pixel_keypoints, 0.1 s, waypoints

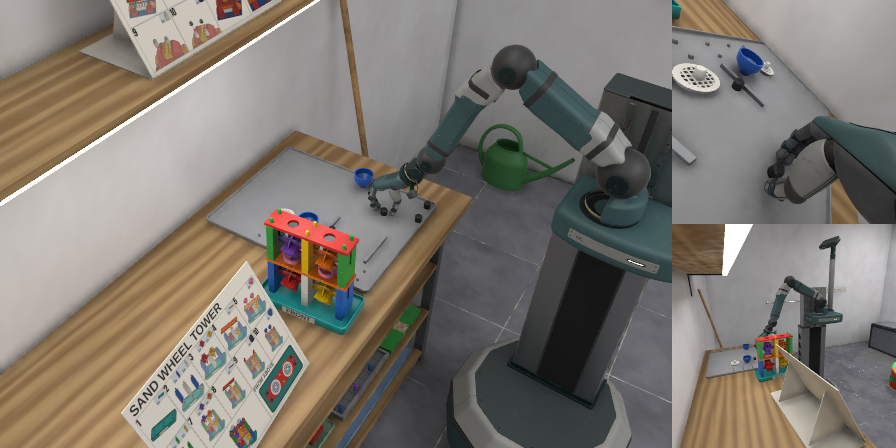R 136 -43 2035, -3 75 66, -86 -35 36, 32, tips 15 23 125, 21 70 126, 4 70 126. Base. Camera 1332, 3 -75 -66

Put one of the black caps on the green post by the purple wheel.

R550426500552478502542473498t500509500i500489500m500489500 B500500500
